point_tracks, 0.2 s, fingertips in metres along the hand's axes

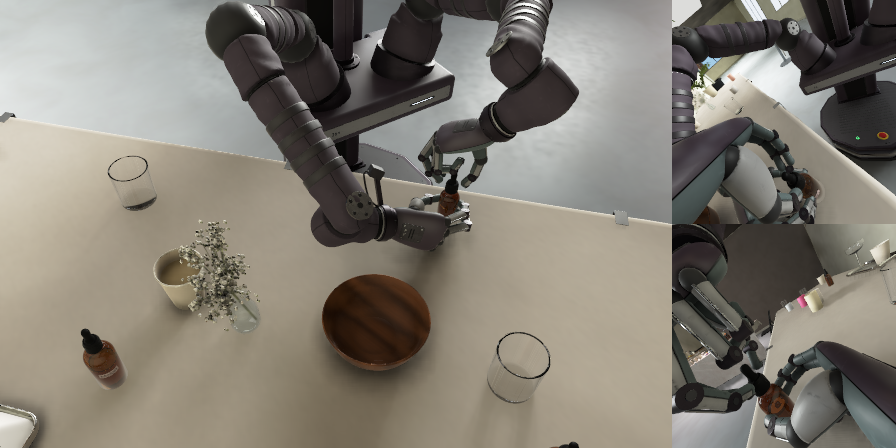R 216 -38 1054, 56 -31 77, 80 43 -41, 28, tips 16 18 139, 24 61 140, 7 61 140, -9 37 57, -23 36 52. L 216 -86 1013, 1 68 73, 90 32 -30, 31, tips 15 -19 139, 24 -65 141, 6 -65 140, -9 -32 70, -22 -32 62. Camera 791, -1 -68 -73
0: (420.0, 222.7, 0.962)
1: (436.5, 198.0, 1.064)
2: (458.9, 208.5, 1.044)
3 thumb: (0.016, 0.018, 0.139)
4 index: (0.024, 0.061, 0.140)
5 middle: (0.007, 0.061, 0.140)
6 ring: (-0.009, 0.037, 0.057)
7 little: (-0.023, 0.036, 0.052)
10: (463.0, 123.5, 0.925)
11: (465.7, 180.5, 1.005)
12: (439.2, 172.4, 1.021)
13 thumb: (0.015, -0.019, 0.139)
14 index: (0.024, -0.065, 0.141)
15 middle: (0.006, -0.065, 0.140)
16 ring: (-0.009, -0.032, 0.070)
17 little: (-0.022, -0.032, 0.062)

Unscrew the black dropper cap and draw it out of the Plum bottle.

0: (419.6, 223.2, 0.964)
1: (439.8, 200.6, 1.063)
2: (455.4, 207.9, 1.049)
3 thumb: (0.018, 0.057, 0.126)
4 index: (0.021, 0.043, 0.133)
5 middle: (0.006, 0.042, 0.131)
10: (462.2, 129.8, 0.934)
11: (462.9, 185.2, 1.016)
12: (440.6, 178.3, 1.029)
13 thumb: (0.015, -0.023, 0.139)
14 index: (0.024, -0.059, 0.140)
15 middle: (0.006, -0.061, 0.140)
16 ring: (-0.009, -0.032, 0.071)
17 little: (-0.022, -0.031, 0.062)
